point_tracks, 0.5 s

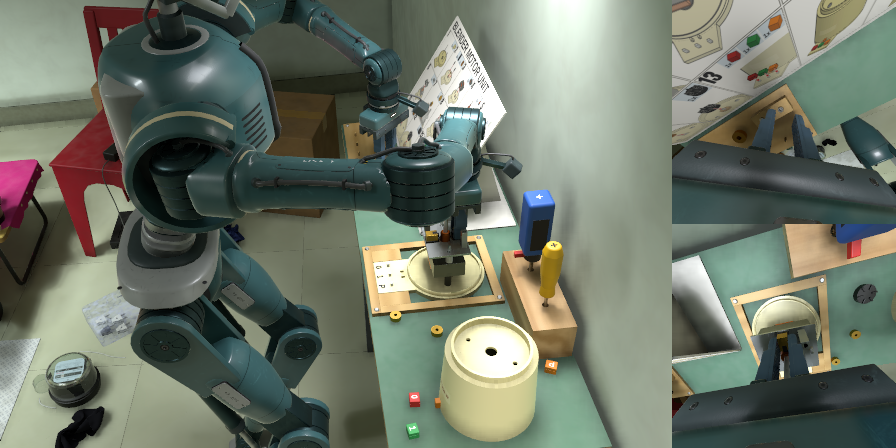R 216 7 1275, 8 77 63, 8 63 -77, 13. L 108 -152 1573, 7 77 64, -66 51 -55, 25. Base. Camera 1734, -7 -77 -63
0: (459.6, 171.7, 1.199)
1: (455.5, 221.2, 1.287)
2: (459.4, 233.1, 1.262)
10: (383.0, 105.0, 1.497)
11: (378.1, 157.9, 1.561)
12: (390.9, 148.4, 1.585)
base: (0.000, 0.000, 0.000)

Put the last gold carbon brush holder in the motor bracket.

0: (459.0, 172.0, 1.200)
1: (455.6, 223.7, 1.284)
2: (458.1, 231.0, 1.269)
